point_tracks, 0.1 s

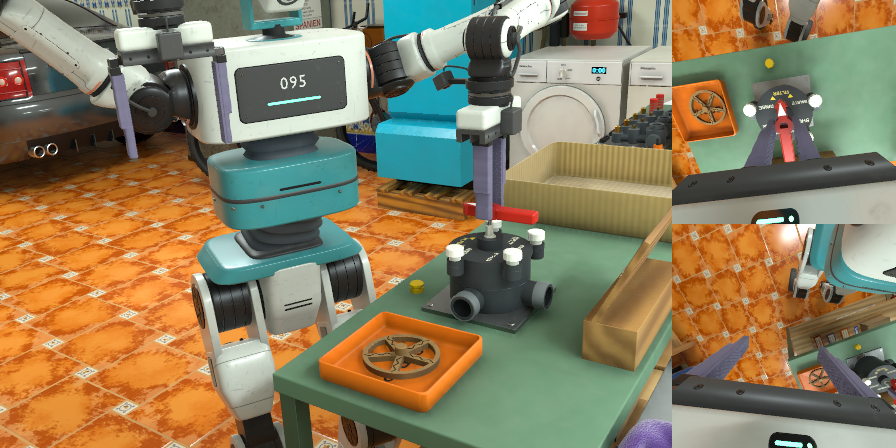R -230 -122 1042, 8 94 34, 91 -20 35, 128. L 241 -25 1105, 7 94 34, 59 -31 74, 31. Camera 528, -7 -94 -34
0: (166.5, 57.8, 1.001)
1: (128.1, 148.6, 1.016)
2: (227.6, 132.7, 1.068)
10: (488.7, 131.6, 1.065)
11: (495.6, 202.3, 1.124)
12: (481.7, 211.8, 1.086)

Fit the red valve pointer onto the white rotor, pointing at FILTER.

0: (166.4, 57.8, 1.001)
1: (128.0, 148.6, 1.016)
2: (227.6, 132.8, 1.068)
10: (488.6, 137.6, 1.068)
11: (491.5, 210.6, 1.116)
12: (485.9, 214.5, 1.101)
